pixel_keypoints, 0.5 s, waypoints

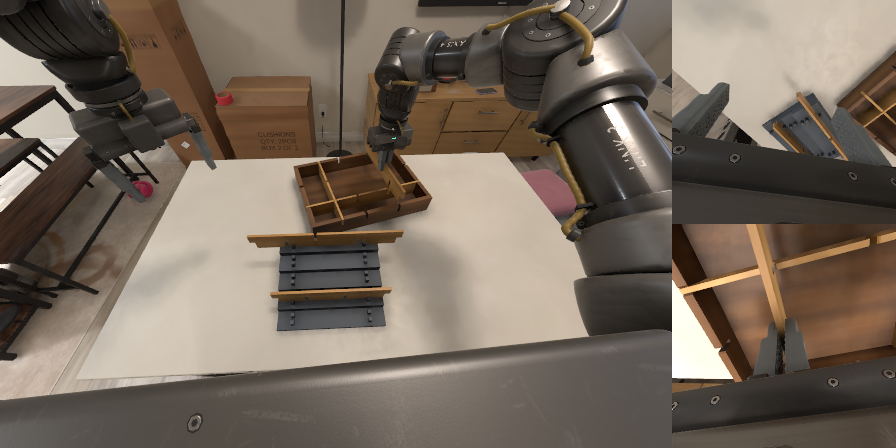R 143 -176 674, 0 59 80, -96 24 -18, 5. L -275 -81 383, 0 59 80, 74 -54 40, 110. Base. Camera 537, 0 -59 -80

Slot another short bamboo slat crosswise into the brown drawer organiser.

R551375551546424543541426545 L286322500 B500500500
